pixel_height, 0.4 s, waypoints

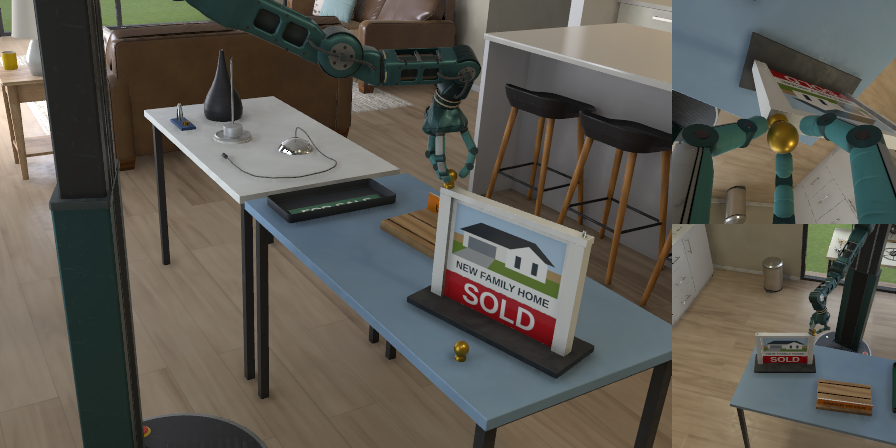R 271 573 1546, 17 96 -23, 55 -28 -79, 37, tips 0 -27 152, 23 13 151, -23 13 152. Base. Camera 890, 1 41 91, 100 -3 0

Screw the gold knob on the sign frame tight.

R449173317499395500503t500499501i502501501m499500501 B500500500
